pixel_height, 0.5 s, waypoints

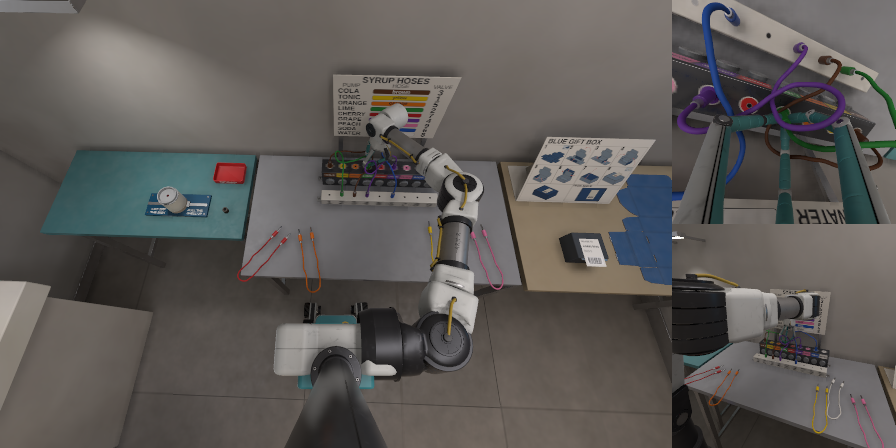R 139 1035 699, -17 98 5, -96 -18 20, 8, tips 0 -9 196, 8 8 197, -8 7 197. Base. Head 0 68. Camera 1170, 0 93 37, 100 0 0

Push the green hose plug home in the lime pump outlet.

R368165116499500500530t500525489i466477480m535478480
